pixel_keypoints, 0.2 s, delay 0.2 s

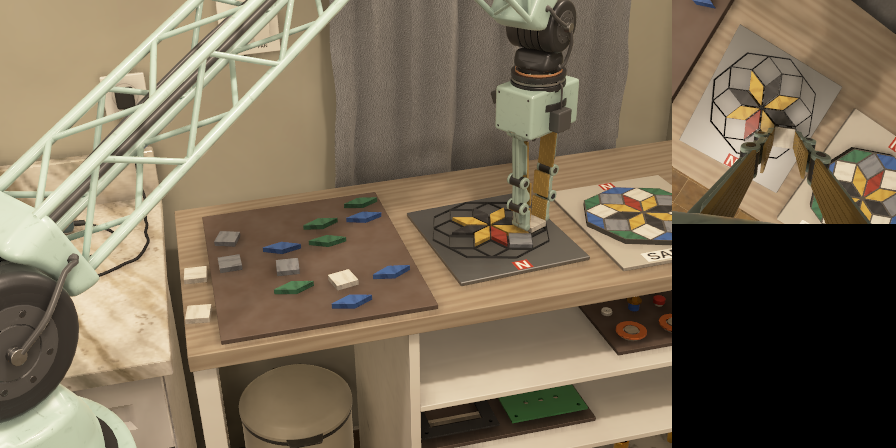R 348 -24 1565, 6 88 48, 78 -34 52, 38. Camera 792, -6 -88 -48

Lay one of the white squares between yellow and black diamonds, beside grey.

R696390501683489502702475501
